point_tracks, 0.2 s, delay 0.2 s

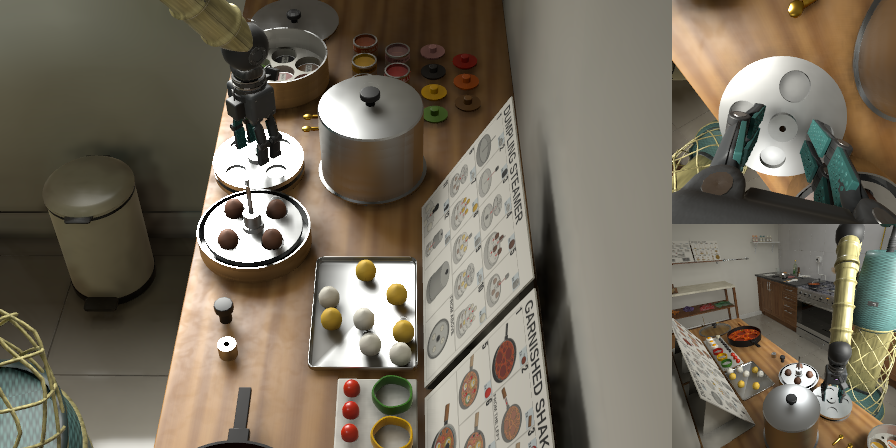R -153 -154 2015, 5 72 70, 67 50 -56, 58. Camera 1348, -5 -72 -70
0: (250.2, 94.6, 1.931)
1: (244.4, 135.1, 2.036)
2: (269.3, 153.1, 1.993)

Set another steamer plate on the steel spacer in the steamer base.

0: (250.4, 101.0, 1.941)
1: (244.7, 140.9, 2.046)
2: (269.5, 159.0, 2.003)
